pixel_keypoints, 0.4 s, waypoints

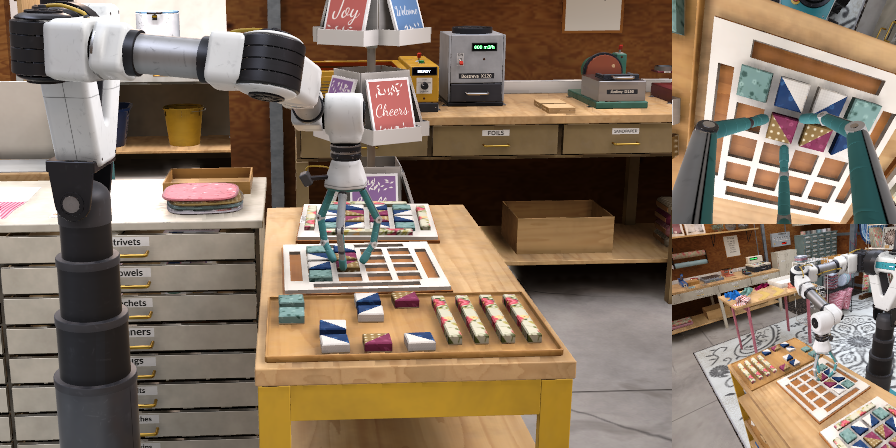R 20 70 1986, 1 97 25, 19 -25 95, 54, tips 0 -33 199, 29 17 200, -29 17 200. Base. Camera 605, -1 -97 -25

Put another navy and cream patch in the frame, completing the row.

R510441489506539487513522491t500495500i504503500m497501500 B500500500
